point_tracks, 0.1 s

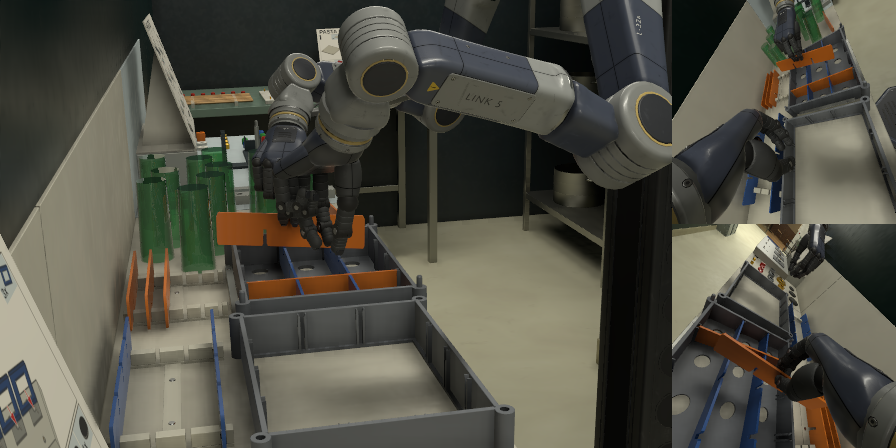R -68 -11 1324, -3 99 10, -9 9 -99, 0, tips 15 40 123, 23 54 125, 6 54 124, -10 43 56, -22 42 51. L -7 16 980, 3 96 27, 57 21 -80, 15, tips 15 -32 124, 24 -62 125, 6 -61 125, -10 -40 66, -22 -39 60. Base. Camera 475, -3 -96 -27
0: (291.4, 134.5, 1.313)
1: (290.2, 215.2, 1.334)
2: (288.3, 216.3, 1.314)
3: (0.015, 0.040, 0.123)
4: (0.023, 0.054, 0.125)
5: (0.006, 0.054, 0.124)
6: (-0.010, 0.043, 0.056)
7: (-0.022, 0.042, 0.051)
10: (324.5, 129.4, 0.947)
11: (337.6, 241.2, 0.966)
12: (319.7, 234.2, 0.994)
13: (0.015, -0.032, 0.124)
14: (0.024, -0.062, 0.125)
15: (0.006, -0.061, 0.125)
16: (-0.010, -0.040, 0.066)
17: (-0.022, -0.039, 0.060)
base: (0.000, 0.000, 0.000)

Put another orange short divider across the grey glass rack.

0: (301.3, 134.4, 1.312)
1: (301.4, 214.9, 1.335)
2: (301.7, 216.2, 1.316)
3: (0.016, 0.053, 0.118)
4: (0.022, 0.048, 0.122)
5: (0.005, 0.048, 0.121)
6: (-0.010, 0.044, 0.055)
7: (-0.021, 0.041, 0.051)
10: (324.6, 129.4, 0.947)
11: (337.6, 241.2, 0.966)
12: (319.7, 234.2, 0.994)
15: (0.006, -0.062, 0.125)
16: (-0.010, -0.040, 0.065)
17: (-0.021, -0.039, 0.059)
